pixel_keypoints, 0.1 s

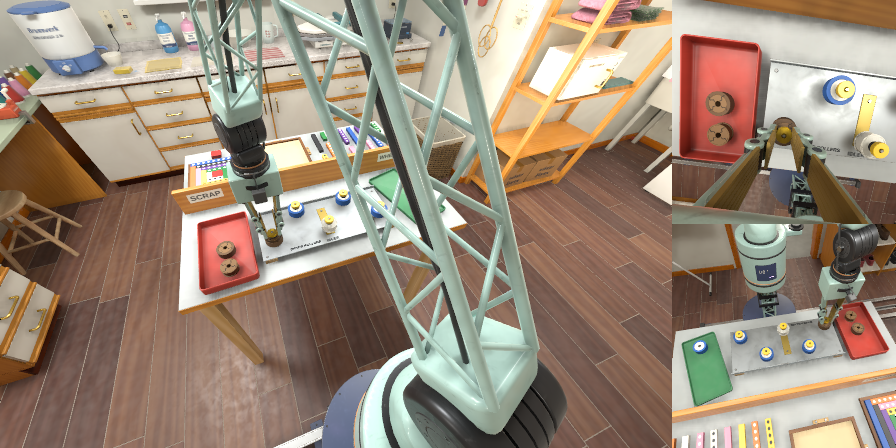R -204 15 811, 0 65 76, 94 -25 21, 30. Camera 706, 0 -65 -76

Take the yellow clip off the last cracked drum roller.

R431455482433500485445495483
